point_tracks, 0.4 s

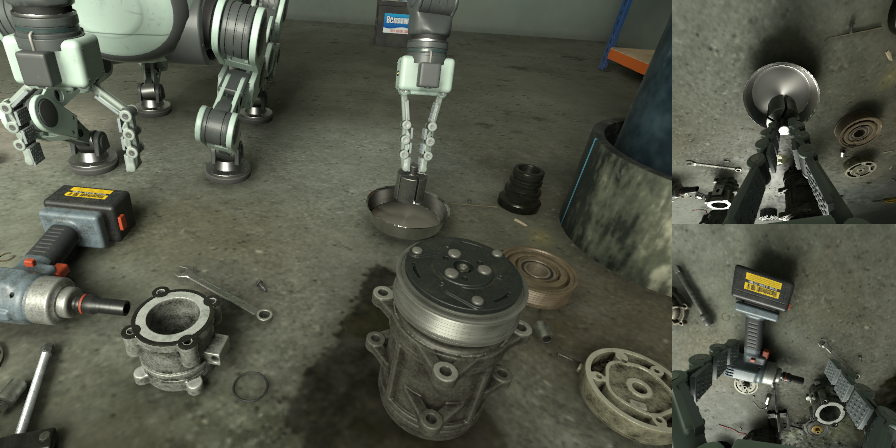R -331 -78 587, -6 84 54, 100 6 2, 116. L 133 -109 749, -7 96 28, 100 6 2, 15. Camera 436, 6 -84 -54
0: (59.7, 71.6, 0.522)
1: (32.5, 161.0, 0.585)
2: (136.3, 167.6, 0.588)
10: (422.0, 84.6, 0.716)
11: (423.7, 159.5, 0.750)
12: (403.3, 158.1, 0.749)

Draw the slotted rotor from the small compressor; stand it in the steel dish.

0: (59.7, 71.4, 0.521)
1: (32.5, 160.9, 0.585)
2: (136.3, 167.5, 0.588)
10: (419.3, 100.9, 0.731)
11: (417.0, 173.3, 0.764)
12: (405.4, 172.6, 0.764)
